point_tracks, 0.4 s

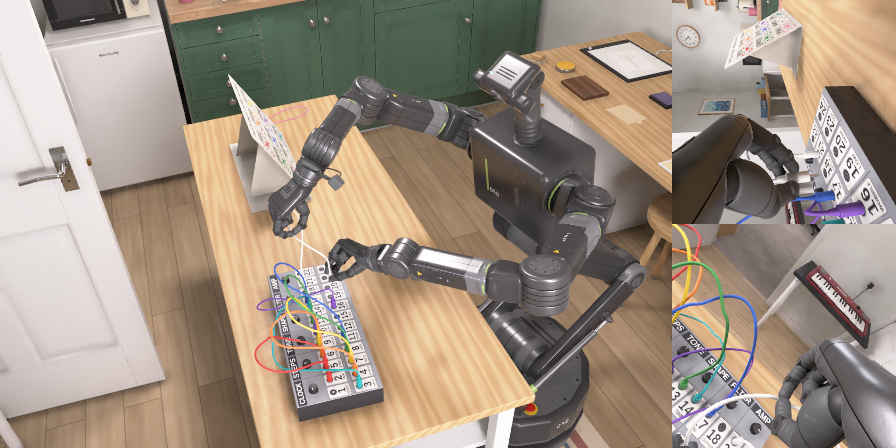R -102 27 1513, 7 77 63, -88 35 -33, 0, tips 17 39 108, 19 50 108, 6 45 62, -10 43 56, -22 42 51. L -9 121 1573, -72 59 38, 24 71 -66, 4, tips 15 -36 124, 24 -55 125, 6 -55 125, -10 -43 56, -22 -42 50. Base. Camera 1213, -6 -77 -63
0: (284.7, 193.3, 1.437)
1: (294.8, 233.1, 1.517)
2: (287.1, 236.2, 1.510)
3: (0.017, 0.039, 0.108)
4: (0.019, 0.050, 0.108)
5: (0.006, 0.045, 0.062)
6: (-0.010, 0.043, 0.056)
7: (-0.022, 0.042, 0.051)
10: (367.9, 244.4, 1.527)
11: (332.5, 276.7, 1.565)
12: (330.2, 269.1, 1.581)
13: (0.015, -0.036, 0.124)
14: (0.024, -0.055, 0.125)
15: (0.006, -0.055, 0.125)
16: (-0.010, -0.043, 0.056)
17: (-0.022, -0.042, 0.050)
base: (0.000, 0.000, 0.000)

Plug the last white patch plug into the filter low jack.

0: (283.8, 201.8, 1.451)
1: (293.5, 241.0, 1.530)
2: (285.6, 244.0, 1.523)
3: (0.021, 0.062, 0.091)
4: (0.024, 0.031, 0.092)
5: (0.006, 0.045, 0.063)
6: (-0.011, 0.043, 0.056)
7: (-0.021, 0.041, 0.051)
10: (366.3, 251.7, 1.541)
11: (330.8, 282.8, 1.579)
12: (329.0, 276.5, 1.592)
13: (0.017, -0.051, 0.119)
14: (0.022, -0.047, 0.122)
15: (0.006, -0.049, 0.122)
16: (-0.010, -0.042, 0.056)
17: (-0.021, -0.042, 0.051)
